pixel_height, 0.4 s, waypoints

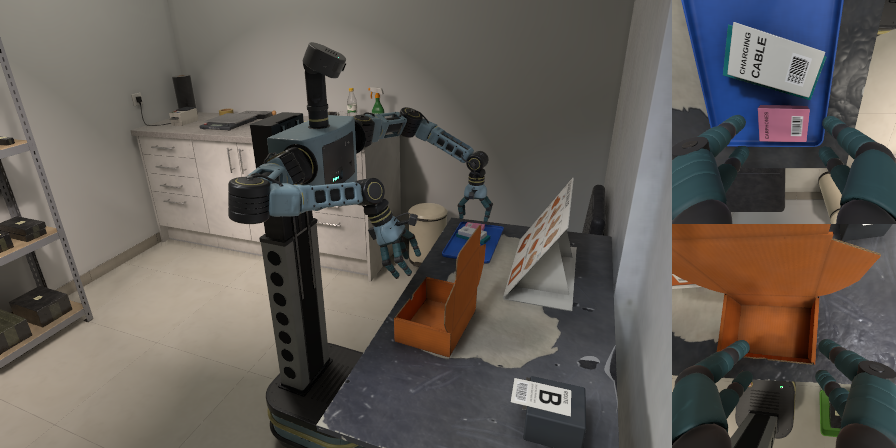R 142 629 1124, 43 90 -8, -42 12 -90, 69, tips 18 -43 131, 19 43 131, -19 43 131, -19 -43 131. L 490 788 1752, 0 100 0, -89 0 45, 77, tips 18 47 131, 19 -47 131, -19 -46 131, -19 47 131. Base. Camera 856, -3 41 91, 100 7 0

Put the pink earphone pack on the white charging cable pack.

R406261227t500500500i500500500m500500500r500500499 L472225020500499499501t500500500i500499500m500499500r500500500
